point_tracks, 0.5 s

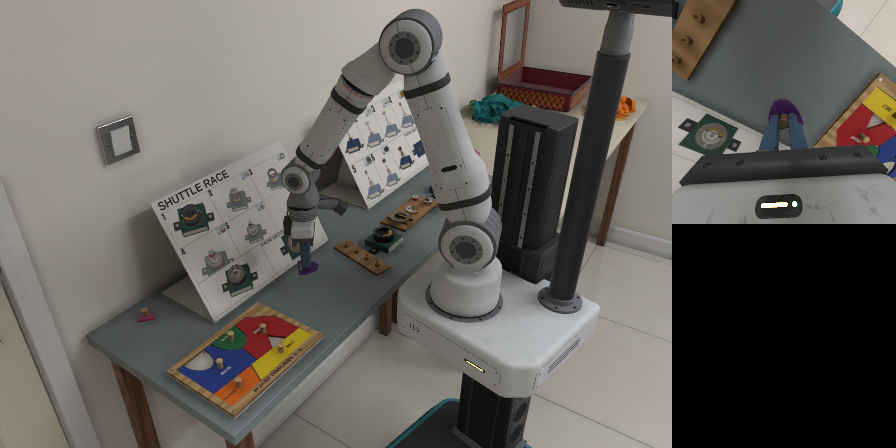R -71 84 1336, 2 85 52, -2 52 -85, 13. Base. Camera 844, -3 -86 -51
0: (302.2, 214.8, 1.274)
1: (305.3, 254.7, 1.350)
2: (304.5, 262.7, 1.322)
base: (0.000, 0.000, 0.000)

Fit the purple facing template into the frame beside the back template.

0: (255.3, 242.1, 1.183)
1: (263.5, 284.4, 1.256)
2: (257.3, 291.6, 1.234)
